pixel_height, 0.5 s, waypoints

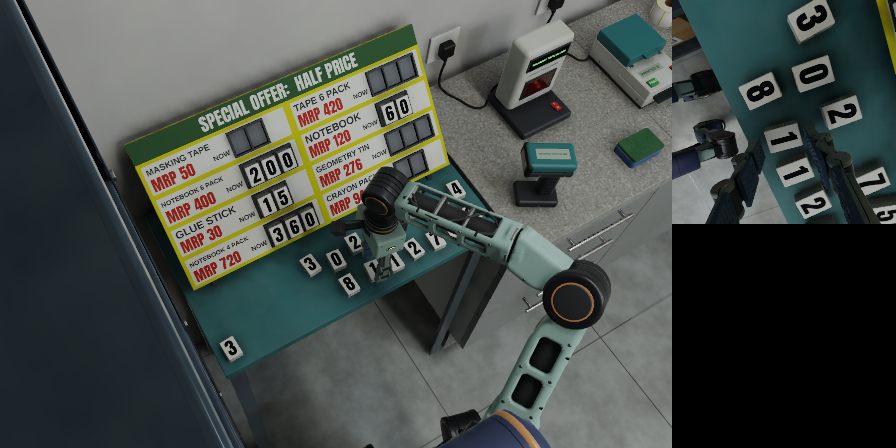R 102 1283 621, 0 100 0, -39 0 92, 50. Base. Camera 1334, 1 87 48, 100 -2 0

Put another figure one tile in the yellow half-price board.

R373265031500500500500 B500500500
